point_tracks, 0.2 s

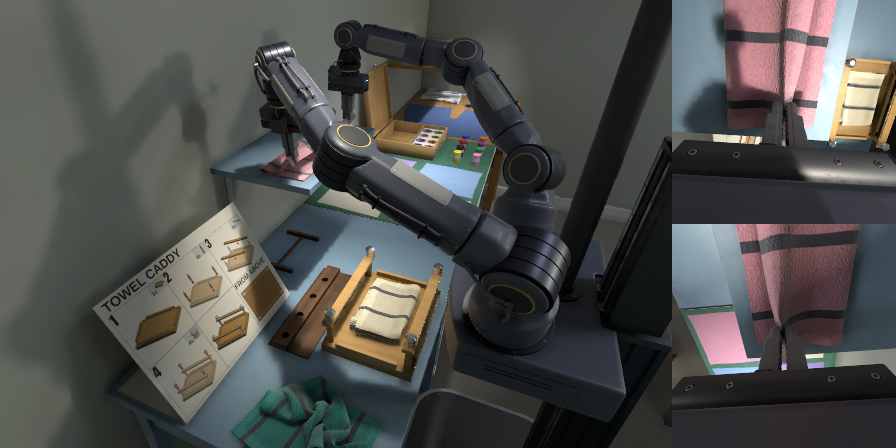R 36 -330 1254, 0 84 54, -91 -22 34, 5. L -107 -172 1009, 8 75 66, 91 22 -35, 4. Base. Camera 794, 0 -84 -54
0: (347.4, 72.9, 1.189)
1: (350.6, 114.5, 1.250)
2: (343.0, 113.4, 1.258)
10: (283.2, 106.5, 0.930)
11: (295.3, 153.1, 1.005)
12: (286.9, 151.6, 1.013)
base: (0.000, 0.000, 0.000)

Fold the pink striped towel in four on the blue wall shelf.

0: (348.5, 75.2, 1.191)
1: (351.9, 116.6, 1.251)
2: (343.8, 115.5, 1.261)
10: (284.9, 109.7, 0.931)
11: (296.5, 155.9, 1.007)
12: (289.1, 154.6, 1.014)
